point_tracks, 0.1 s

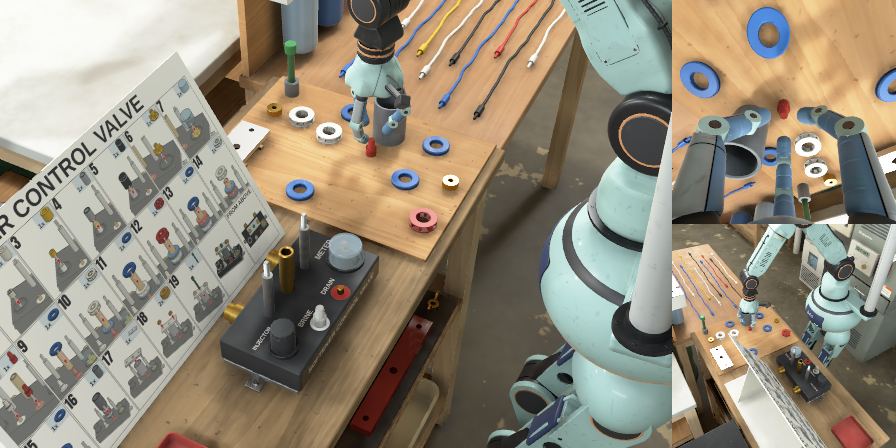R 61 -165 1579, -1 71 70, -100 -4 2, 34, tips 0 -25 146, 22 13 147, -22 12 146. Base. Camera 1067, 1 -71 -71
0: (373.8, 68.5, 1.495)
1: (386.7, 127.1, 1.578)
2: (355.0, 126.0, 1.579)
3: (0.000, -0.025, 0.146)
4: (0.022, 0.013, 0.147)
5: (-0.022, 0.012, 0.146)
base: (0.000, 0.000, 0.000)

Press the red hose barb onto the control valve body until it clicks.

0: (374.1, 76.0, 1.504)
1: (384.5, 133.7, 1.588)
2: (357.9, 132.8, 1.589)
3: (0.000, -0.022, 0.146)
4: (0.017, 0.010, 0.147)
5: (-0.018, 0.011, 0.146)
